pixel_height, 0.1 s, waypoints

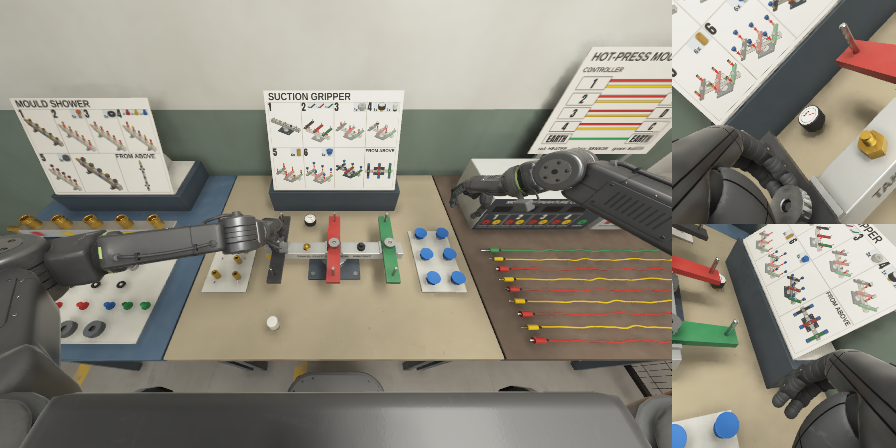R 327 428 381, 0 100 0, -64 0 76, 40, tips 13 13 105, 20 65 106, 5 65 105, -9 34 55, -18 33 50. L -162 530 343, 1 100 0, -11 0 -99, 25, tips 12 -22 104, 19 -59 105, 5 -60 105, -8 -34 54, -18 -33 49. Base. Head 0 52. Camera 649, 0 79 61, 100 0 0

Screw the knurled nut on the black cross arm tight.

R463208222500499499500t500500500i500500500m500500500r500500500l500500500 L277242119499563501484t501485496i499507499m500506498r500500497l501500498 B500500500 E501499
